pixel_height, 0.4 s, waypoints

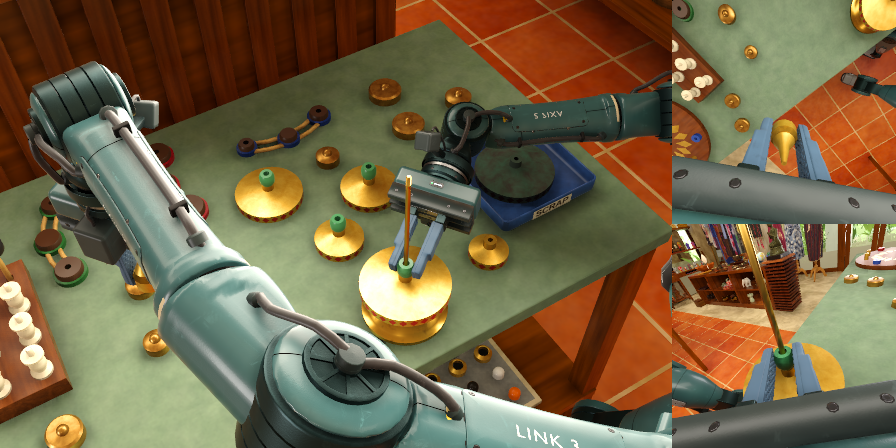R 51 793 591, -42 26 -87, -90 0 43, 20. L -208 596 439, 1 100 0, 92 -1 -39, 27. Base. Camera 891, -4 77 64, 100 5 0

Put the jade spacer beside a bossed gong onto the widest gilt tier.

R406263097500500500518 L148274295500500500473 B500500500
